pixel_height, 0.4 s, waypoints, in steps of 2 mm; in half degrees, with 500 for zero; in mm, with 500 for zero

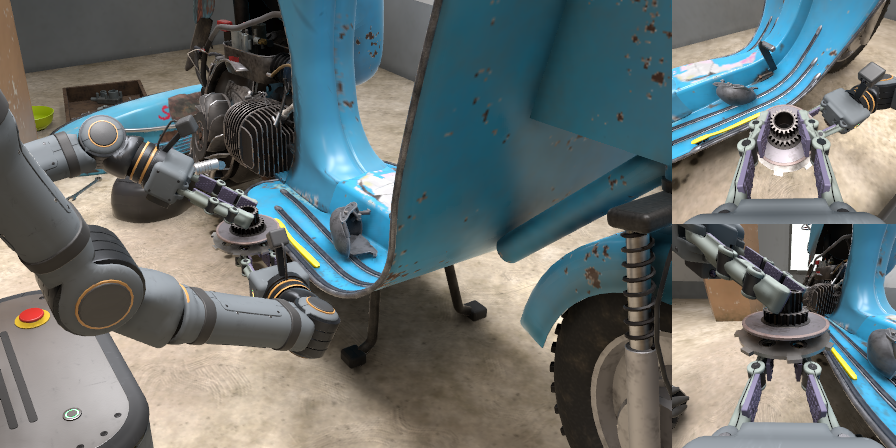R -140 582 1033, -43 0 90, 90 0 43, 20. L -150 516 1044, 87 49 -2, -3 0 -100, 35. Camera 857, -1 46 89, 100 1 0

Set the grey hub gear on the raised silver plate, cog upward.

R250250138500500500480 L241215166500500500465
